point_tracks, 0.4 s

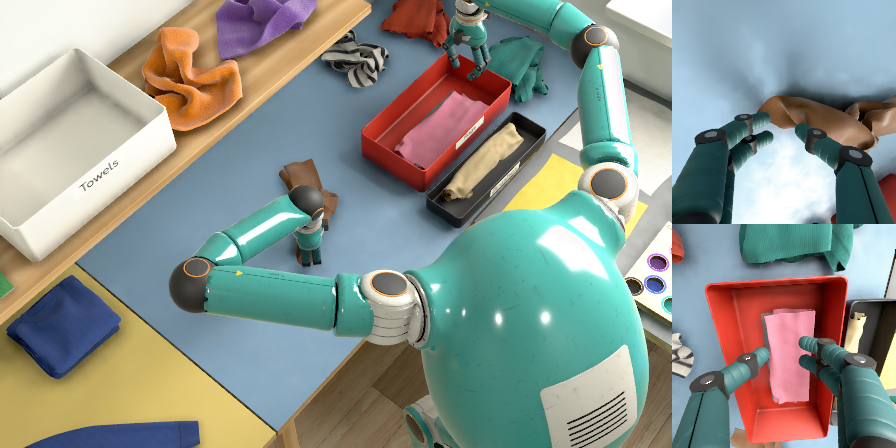R 301 -366 2033, 5 60 80, 75 50 -43, 32, tips 0 -25 145, 12 24 147, -12 24 147. L -56 51 1886, 1 39 92, -12 -91 39, 25, tips 0 21 146, 12 -23 147, -12 -19 147. Base. Camera 1614, -4 -57 -82
0: (467.2, 26.3, 1.937)
1: (454.7, 61.5, 2.044)
2: (472.8, 71.0, 2.022)
3: (0.000, -0.025, 0.145)
4: (0.012, 0.024, 0.147)
5: (-0.012, 0.024, 0.147)
10: (306.7, 225.3, 1.776)
11: (307.9, 237.1, 1.895)
12: (310.1, 256.4, 1.878)
13: (0.000, 0.021, 0.146)
14: (0.012, -0.023, 0.147)
15: (-0.012, -0.019, 0.147)
base: (0.000, 0.000, 0.000)

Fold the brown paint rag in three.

0: (467.2, 26.3, 1.937)
1: (454.7, 61.5, 2.044)
2: (472.7, 71.0, 2.022)
4: (0.012, 0.024, 0.146)
5: (-0.012, 0.023, 0.147)
10: (304.9, 209.0, 1.783)
11: (307.1, 229.6, 1.898)
12: (309.6, 251.5, 1.867)
13: (0.000, 0.029, 0.146)
14: (0.012, -0.028, 0.147)
15: (-0.012, -0.028, 0.147)
